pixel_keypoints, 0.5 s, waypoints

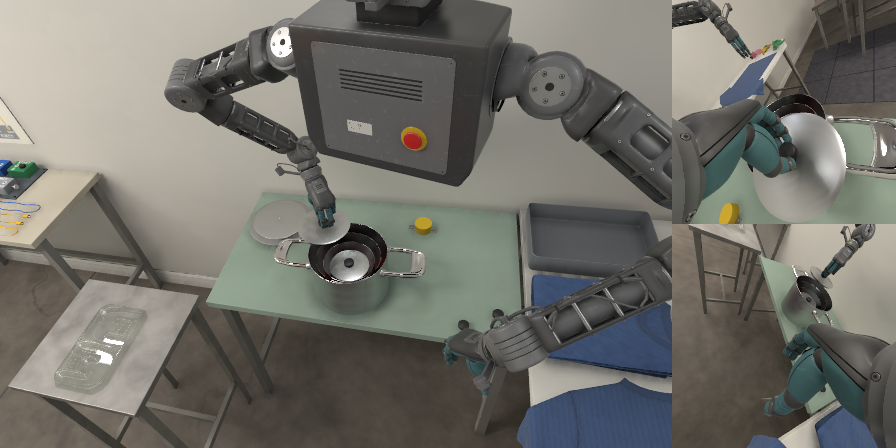R 272 309 912, 21 78 60, -52 -43 74, 79, tips 15 0 124, 21 93 125, 4 94 126, -12 94 122. L -40 -11 1348, 11 71 69, -48 -57 66, 23, tips 15 -27 124, 24 -65 125, 5 -65 125, -10 -43 56. Base. Camera 1171, -11 -70 -71

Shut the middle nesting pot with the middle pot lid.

R628667499647745502613700497t500500500i500500500m500500500r500500500 L504488472508526471510535477t504470488i498514495m500515493r500500500 B500500500
